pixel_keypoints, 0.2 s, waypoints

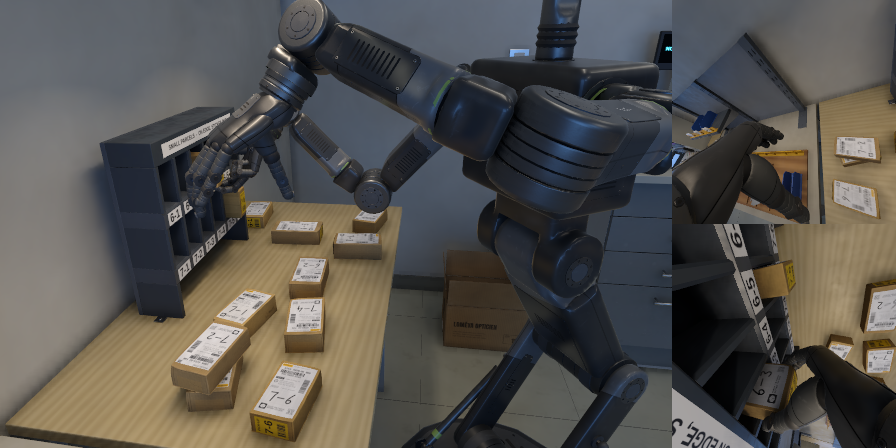R -291 -134 1109, -83 28 -48, 8 91 40, 74, tips 15 4 126, 23 93 126, 6 93 125, -10 43 56, -22 42 51. L -122 -36 621, 3 92 39, 94 -16 30, 96, tips 15 12 123, 21 -106 124, 4 -106 125, -13 -107 122, -28 -104 102. Base. Camera 1412, -3 -92 -40

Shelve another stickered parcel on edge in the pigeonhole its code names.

R419400503370392506376439501t498513501i500492500m500491499r500499500l501499501 L398323500450450500364468500t500500500 B500500500
